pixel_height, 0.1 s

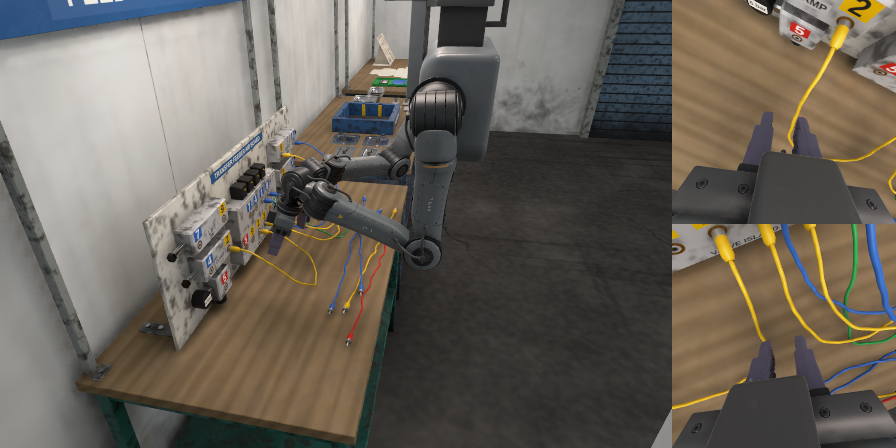R -120 725 1296, -20 95 24, 41 -14 90, 26. L -183 666 1045, -37 93 -1, -3 0 100, 26. Base. Camera 871, -1 49 87, 100 2 0

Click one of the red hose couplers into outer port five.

R313221141496516498500 L282252196500481500500 B500500500
